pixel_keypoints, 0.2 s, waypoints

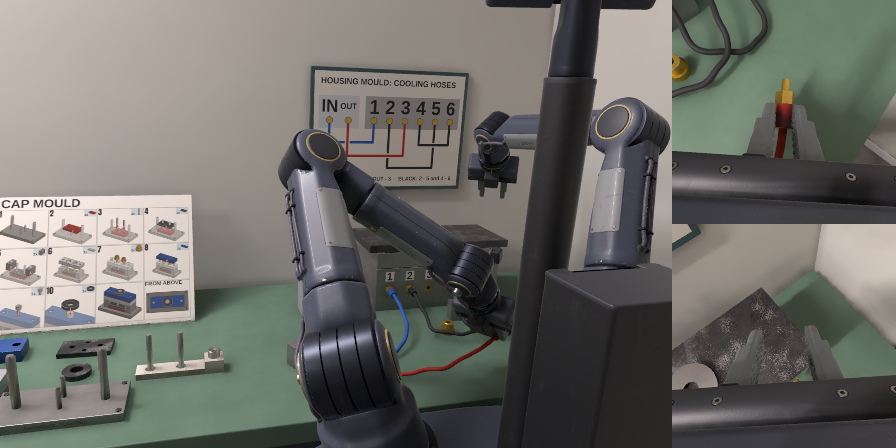R 391 -80 1324, 22 53 82, 94 11 -32, 38. L 315 211 1033, 43 60 68, 75 19 -63, 15. Base. Camera 526, 4 -97 -25

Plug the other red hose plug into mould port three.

R655406500 L643585520655630532646627520 B500500500
